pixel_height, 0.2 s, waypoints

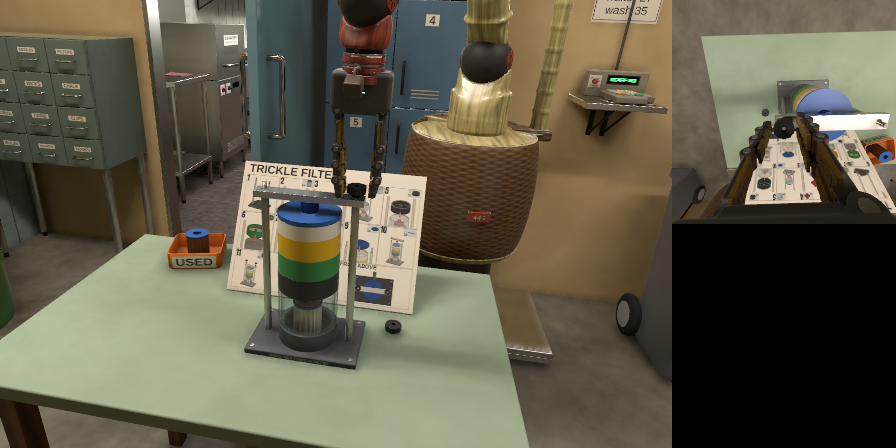R 43 244 736, 0 100 0, -99 0 17, 40. Camera 572, 1 40 92, 100 -4 0

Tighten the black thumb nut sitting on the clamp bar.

R356183328500452500500
